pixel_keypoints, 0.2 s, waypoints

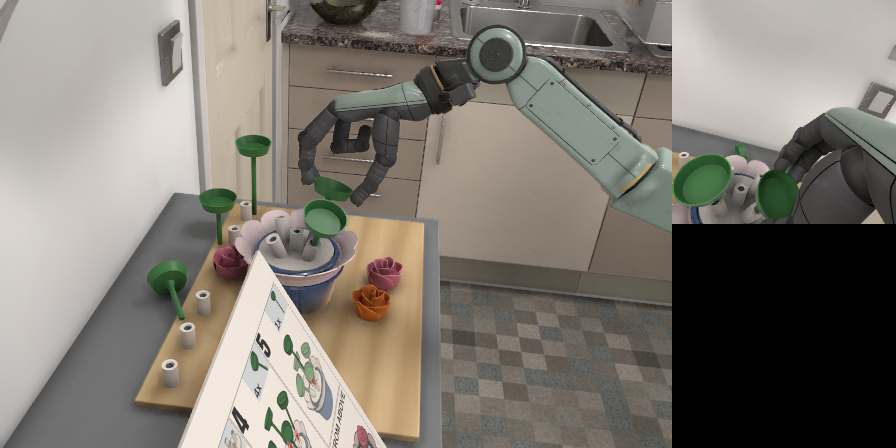R 0 -56 915, -37 89 27, -90 -42 15, 50, tips 19 21 148, 31 91 150, 8 90 150, -13 52 68. Camera 603, 5 -85 -52

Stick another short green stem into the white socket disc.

R533311500524453499474418500t500496500i500504500m500504500r500500500
